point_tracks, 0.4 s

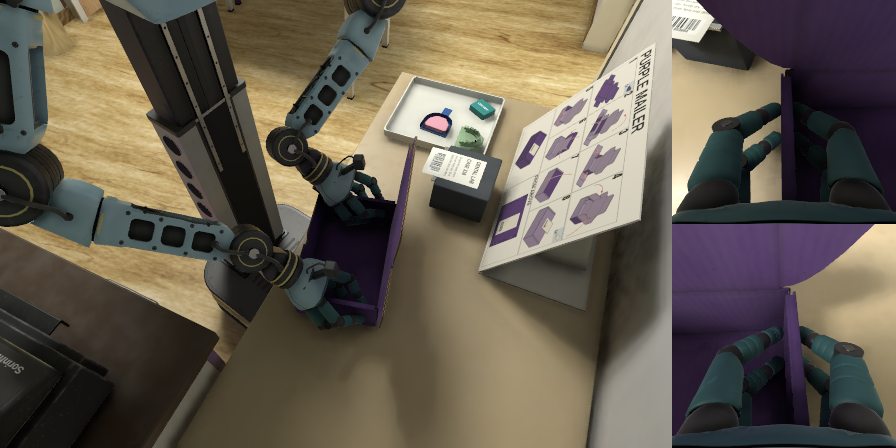R 30 151 745, 75 52 41, -25 80 -55, 9, tips 19 -8 130, 19 17 131, -19 18 132, -19 -7 129. L 76 -28 856, 75 51 43, -23 81 -55, 6, tips 19 12 131, 19 -10 130, -19 -9 130, -19 14 129. Base. Camera 1535, -5 -56 -83
0: (298.1, 276.9, 0.695)
1: (353.7, 301.4, 0.753)
2: (349.9, 316.5, 0.737)
3: (0.019, -0.008, 0.130)
4: (0.019, 0.017, 0.131)
5: (-0.019, 0.018, 0.132)
6: (-0.019, -0.007, 0.129)
10: (327.9, 176.2, 0.805)
11: (371.7, 214.2, 0.849)
12: (374.0, 204.2, 0.863)
13: (0.019, 0.012, 0.131)
14: (0.019, -0.010, 0.130)
15: (-0.019, -0.009, 0.130)
16: (-0.019, 0.014, 0.129)
base: (0.000, 0.000, 0.000)

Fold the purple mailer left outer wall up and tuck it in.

0: (294.9, 284.7, 0.704)
1: (352.8, 307.9, 0.755)
2: (350.4, 318.4, 0.744)
4: (0.019, 0.007, 0.128)
5: (-0.019, 0.009, 0.129)
10: (328.7, 177.6, 0.806)
11: (373.4, 213.8, 0.850)
12: (375.1, 205.9, 0.861)
13: (0.019, 0.008, 0.129)
14: (0.019, -0.006, 0.129)
15: (-0.019, -0.006, 0.129)
